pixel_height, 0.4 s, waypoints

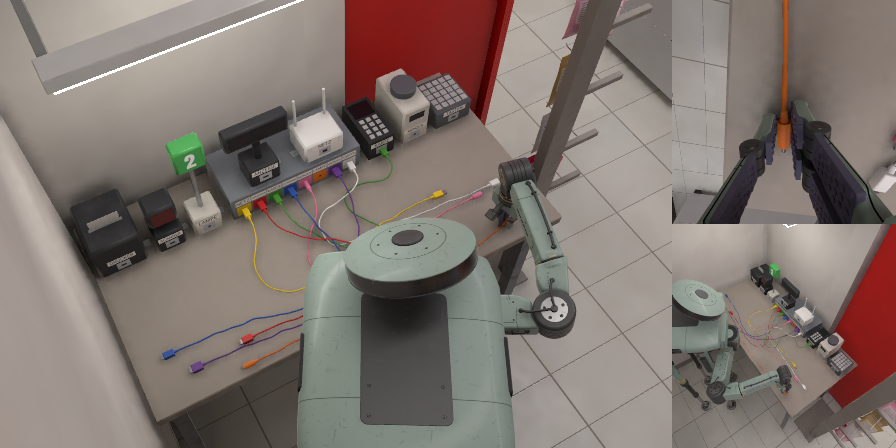R 443 1750 1125, 9 99 8, -65 0 76, 11. Base. Camera 1771, -1 84 54, 100 1 0

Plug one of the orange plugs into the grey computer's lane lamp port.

R501208063500493500489 B500500500
